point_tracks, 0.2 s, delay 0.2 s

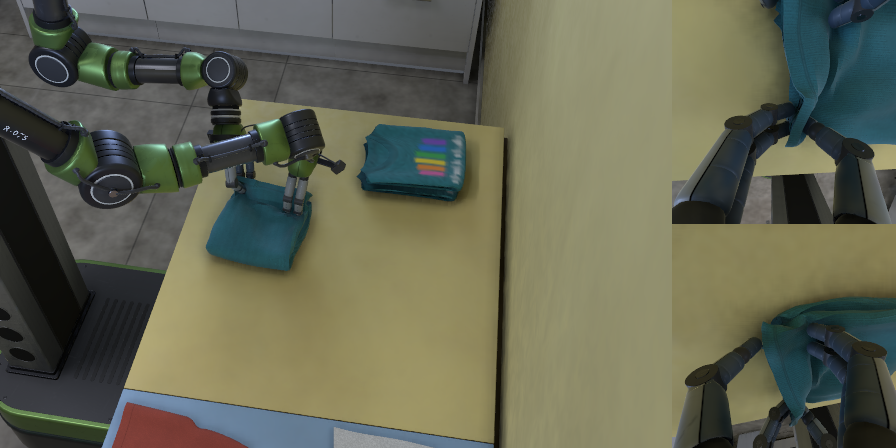R -79 -55 1608, -14 69 71, -21 68 -70, 50, tips 0 -34 146, 12 33 147, -12 33 147. L -191 -88 1621, 18 72 67, -20 70 -69, 0, tips 0 20 143, 12 3 144, -12 5 144. Base. Camera 1994, 0 -63 -77
0: (303.1, 152.5, 1.523)
1: (300.9, 185.5, 1.632)
2: (292.7, 207.5, 1.583)
3: (0.000, -0.034, 0.146)
4: (0.012, 0.033, 0.147)
5: (-0.012, 0.033, 0.147)
10: (227.9, 135.3, 1.540)
11: (242.2, 184.1, 1.614)
12: (245.0, 177.7, 1.628)
13: (0.000, 0.020, 0.143)
14: (0.012, 0.003, 0.144)
15: (-0.012, 0.005, 0.144)
base: (0.000, 0.000, 0.000)

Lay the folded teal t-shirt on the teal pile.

0: (303.1, 154.0, 1.526)
1: (300.9, 186.7, 1.636)
2: (292.8, 208.9, 1.586)
4: (0.012, 0.034, 0.147)
5: (-0.012, 0.034, 0.147)
10: (227.9, 135.2, 1.540)
11: (242.2, 184.0, 1.614)
12: (245.0, 177.6, 1.628)
13: (0.000, 0.001, 0.135)
14: (0.012, 0.018, 0.136)
15: (-0.012, 0.019, 0.136)
